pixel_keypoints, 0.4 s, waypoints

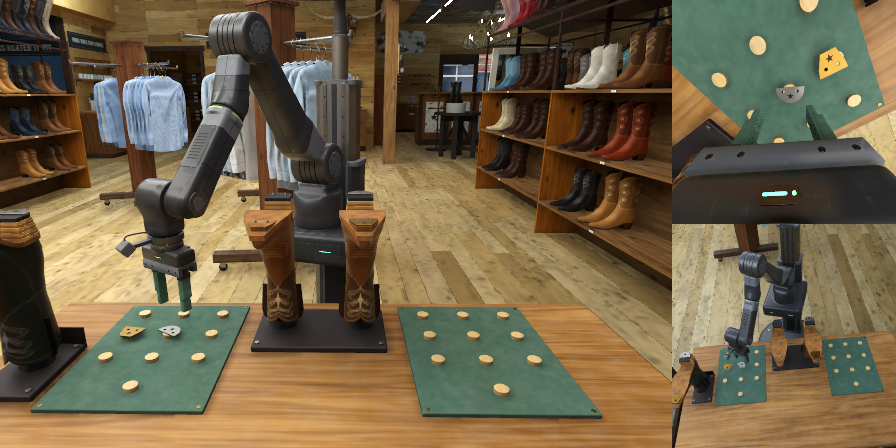R -342 163 946, 1 96 29, -85 -14 51, 62. Base. Camera 1209, -1 -96 -28

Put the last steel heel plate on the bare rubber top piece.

R324568509344653508319639508 B500500500
